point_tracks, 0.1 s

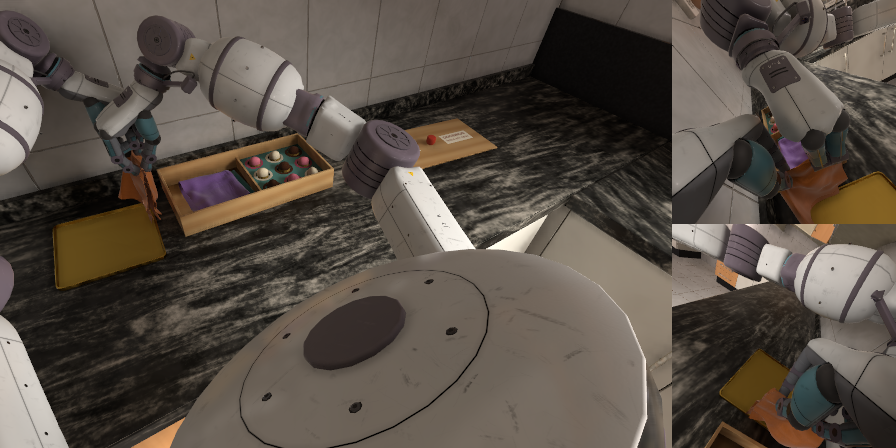R -407 -120 787, -7 72 69, -84 33 -43, 0, tips 22 49 151, 25 69 153, 9 55 79. L -452 -166 831, 0 79 62, -84 34 -43, 0, tips 21 -50 154, 24 -70 155, 9 -56 78. Base. Camera 662, 7 -72 -70
0: (120.1, 111.7, 0.704)
1: (143.9, 163.7, 0.791)
2: (133.6, 166.3, 0.783)
3: (0.022, 0.049, 0.151)
4: (0.025, 0.069, 0.153)
5: (0.009, 0.055, 0.079)
10: (108.3, 92.6, 0.756)
11: (123.8, 148.5, 0.826)
12: (133.6, 146.1, 0.835)
13: (0.021, -0.050, 0.154)
14: (0.024, -0.070, 0.155)
15: (0.009, -0.056, 0.078)
base: (0.000, 0.000, 0.000)

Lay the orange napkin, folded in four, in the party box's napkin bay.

0: (130.9, 111.2, 0.714)
1: (153.2, 162.7, 0.801)
2: (143.2, 165.2, 0.792)
3: (0.023, 0.059, 0.147)
4: (0.027, 0.059, 0.150)
5: (0.009, 0.056, 0.079)
10: (118.8, 92.7, 0.767)
11: (133.2, 147.8, 0.837)
12: (142.7, 145.5, 0.845)
13: (0.023, -0.069, 0.147)
14: (0.027, -0.051, 0.148)
15: (0.009, -0.055, 0.079)
